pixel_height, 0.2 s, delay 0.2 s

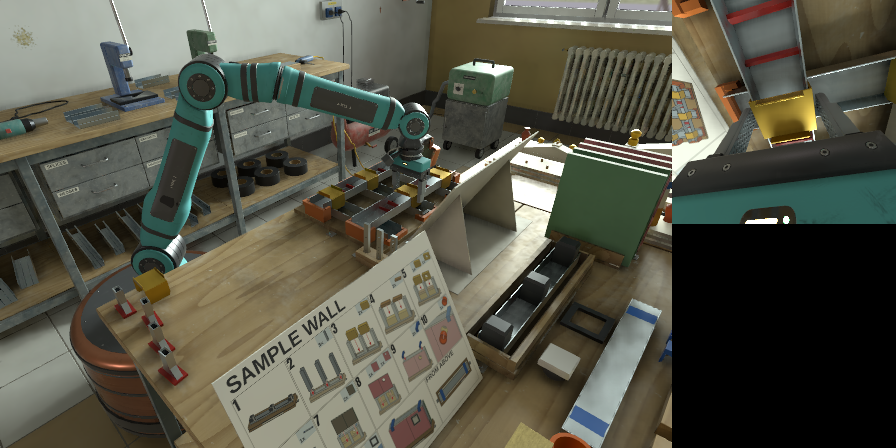R 195 601 1109, 0 100 1, -71 0 70, 78. Base. Camera 664, -2 53 85, 100 4 0

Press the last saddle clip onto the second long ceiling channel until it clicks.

R399181109500500500503 B500500500
